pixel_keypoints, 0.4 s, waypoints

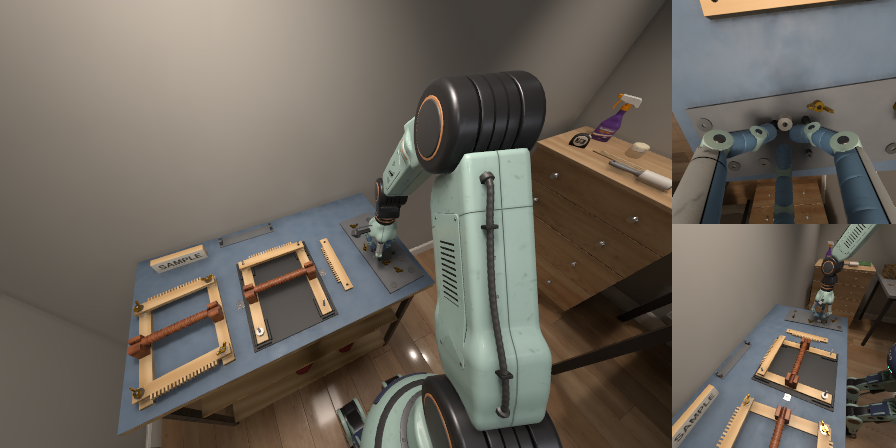R 143 84 803, 0 67 74, 19 -73 66, 16, tips 0 -18 145, 13 8 144, -14 8 144. Base. Camera 710, 0 -67 -74

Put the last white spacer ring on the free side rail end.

R546500502540544497541528505t500498501i505503503m495503503 B500500500
